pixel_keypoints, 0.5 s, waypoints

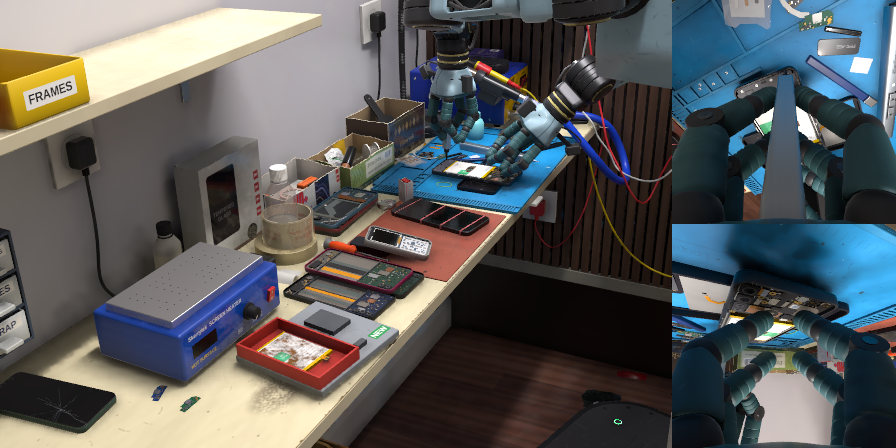R 309 -116 1647, -67 65 36, -8 43 -90, 14, tips 19 -15 131, 19 15 131, -19 15 131, -19 -14 131. L 229 -175 1707, 5 92 38, 83 -25 50, 7, tips 19 13 131, 19 -10 131, -19 -4 130, -19 6 130. Base. Camera 645, -5 -91 -42

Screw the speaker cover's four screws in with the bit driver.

R708347502660406504662418501t501500500i500501501m500500500r500500500 L607280502608370496600367511t500485493i499526485m500520488r500479488 B500500500
